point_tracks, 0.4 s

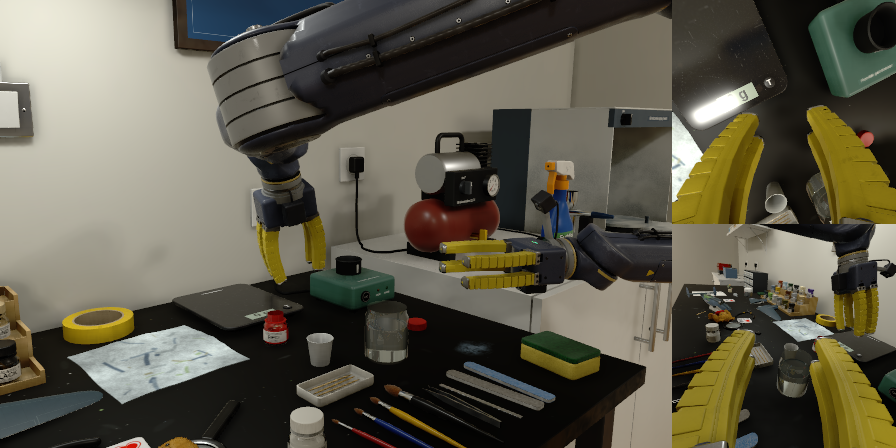R 175 60 823, -98 4 -21, -22 -18 96, 62. L -69 78 972, 11 88 47, 90 -29 33, 50. Camera 1104, 0 -98 -18
0: (528.2, 259.6, 0.849)
1: (466.6, 271.0, 0.784)
2: (443.1, 257.3, 0.862)
10: (285.1, 206.2, 0.916)
11: (313.8, 261.6, 0.984)
12: (276.6, 274.3, 0.961)

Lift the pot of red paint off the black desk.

0: (528.1, 259.6, 0.849)
1: (466.4, 270.9, 0.784)
2: (443.1, 257.3, 0.862)
10: (270.3, 206.2, 0.878)
11: (293.7, 278.4, 0.909)
12: (250.7, 281.5, 0.894)
